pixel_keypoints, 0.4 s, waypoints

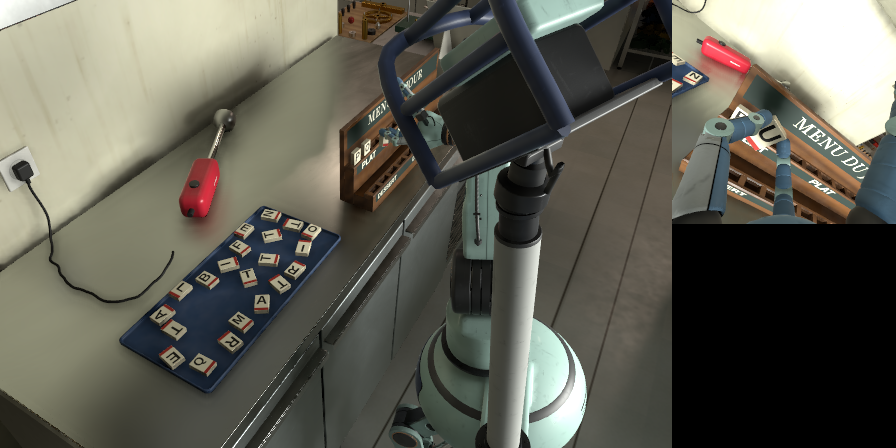R 132 -246 1409, -87 -18 45, 44 -70 57, 93, tips 0 -24 147, 98 57 127, -23 13 147. Base. Camera 971, -1 -75 -66

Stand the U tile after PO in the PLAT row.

R585367555536372563552327535t500506498i500500500m507492497
